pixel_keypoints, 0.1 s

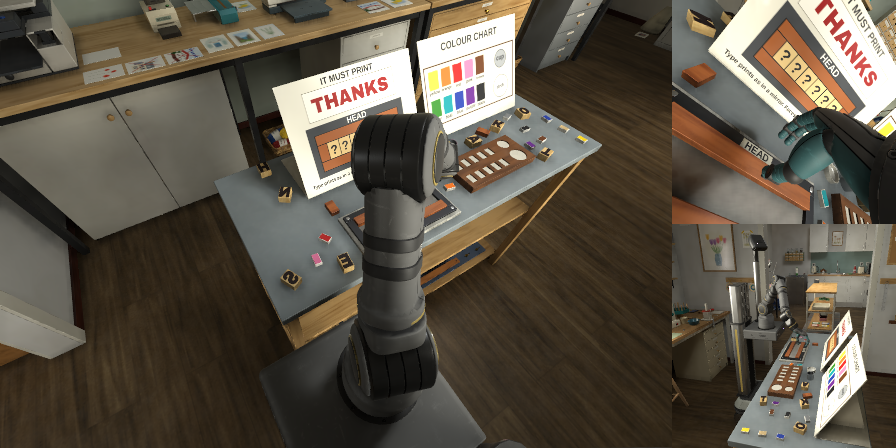R 156 -95 814, 0 57 82, -38 -76 53, 43, tips 12 11 105, 18 67 105, 3 67 105. Base. Camera 666, 0 -60 -80

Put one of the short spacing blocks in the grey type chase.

R564372515559436514555414511t500500500i500501500m500500500 B500500500
